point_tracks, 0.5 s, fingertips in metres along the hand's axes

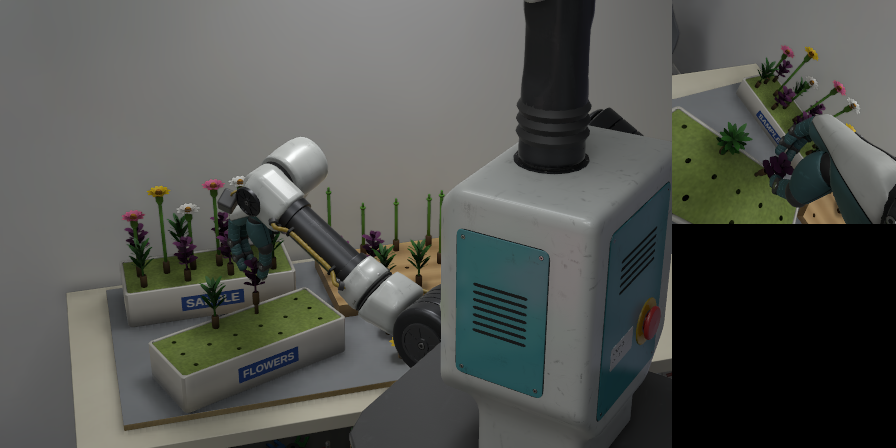R -125 64 1706, 2 89 45, -60 -35 72, 24, tips 14 26 124, 23 66 125, 6 65 125, -10 43 56, -22 42 51. Base. Camera 989, -2 -89 -46
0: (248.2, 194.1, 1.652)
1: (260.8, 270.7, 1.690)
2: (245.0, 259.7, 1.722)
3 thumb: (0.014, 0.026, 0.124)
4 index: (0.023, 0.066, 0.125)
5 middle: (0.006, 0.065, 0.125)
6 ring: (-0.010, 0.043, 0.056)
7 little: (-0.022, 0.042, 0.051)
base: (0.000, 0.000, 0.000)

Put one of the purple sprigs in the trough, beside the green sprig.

0: (249.0, 208.4, 1.661)
1: (258.6, 282.2, 1.706)
2: (248.8, 275.2, 1.726)
3 thumb: (0.016, 0.044, 0.119)
4 index: (0.022, 0.056, 0.123)
5 middle: (0.006, 0.056, 0.122)
6 ring: (-0.010, 0.042, 0.056)
7 little: (-0.021, 0.042, 0.051)
